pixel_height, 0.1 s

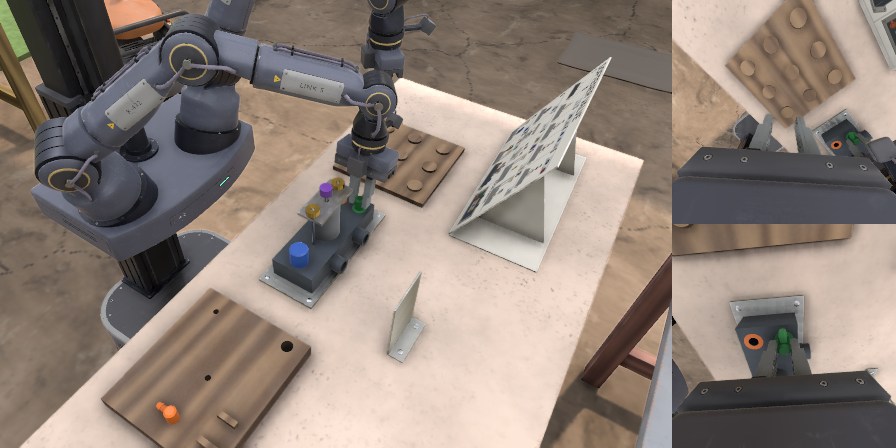R 56 733 746, -9 98 -15, 85 -1 -53, 18. L 102 630 953, 0 100 0, 22 0 -98, 31. Base. Camera 806, 1 73 68, 100 -1 0

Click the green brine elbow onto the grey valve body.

R358204056500500501490 L380095176500500500500
